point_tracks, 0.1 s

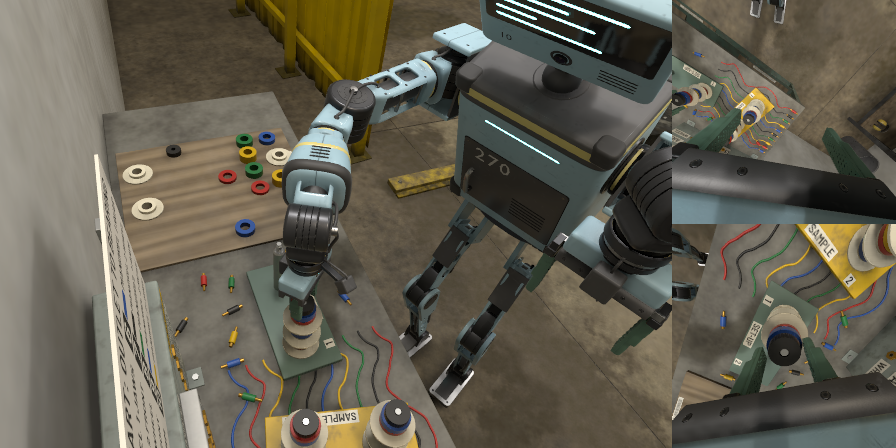R -60 145 895, -8 67 74, -42 65 -63, 50. L 306 111 607, -9 67 74, 69 58 -44, 110. Base. Camera 1755, 9 -67 -74
0: (305.3, 261.1, 0.806)
1: (311.6, 286.5, 0.917)
2: (294.2, 314.7, 0.873)
10: (626.9, 251.5, 0.519)
11: (624.6, 345.6, 0.579)
12: (531.3, 278.4, 0.636)
base: (0.000, 0.000, 0.000)

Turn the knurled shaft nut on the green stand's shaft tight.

0: (305.3, 261.3, 0.806)
1: (303.4, 284.6, 0.918)
2: (302.7, 316.6, 0.871)
10: (626.9, 251.3, 0.519)
11: (624.7, 345.5, 0.579)
12: (531.3, 278.3, 0.636)
